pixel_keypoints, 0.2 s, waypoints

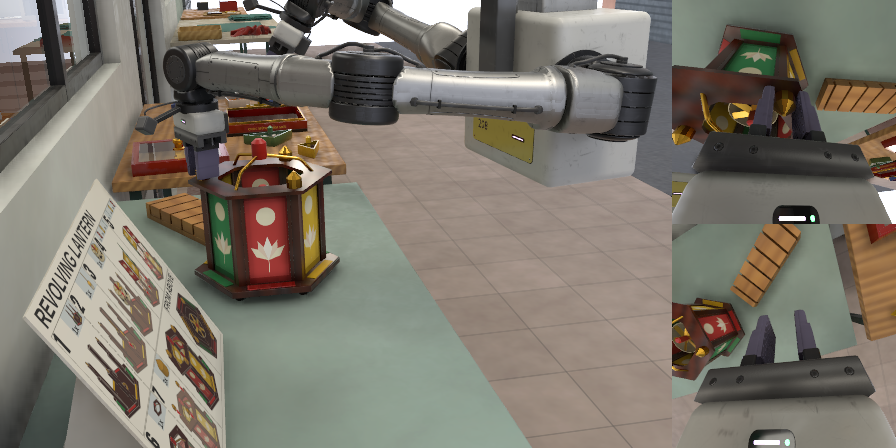R -137 -323 1548, -49 81 32, 5 -35 94, 27. L -227 -94 1269, 3 94 35, -57 -27 78, 25. Base. Camera 548, -3 -94 -35

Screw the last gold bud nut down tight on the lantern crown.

R461191500 L360313499368412500366422498
